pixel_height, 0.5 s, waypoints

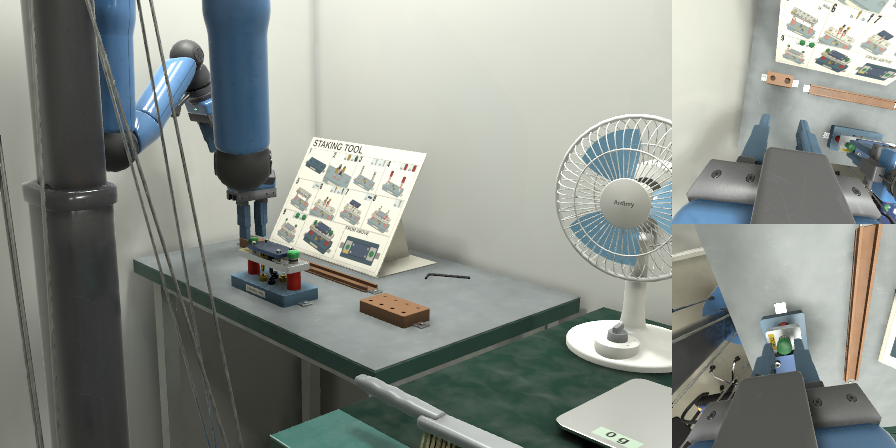R -179 394 1626, 0 100 0, 76 0 64, 29. L -276 240 1843, 26 94 22, 64 0 -77, 39. Base. Camera 511, 0 23 97, 100 0 0

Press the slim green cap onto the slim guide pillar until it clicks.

R265211168500500500521 L219146270 B500500500
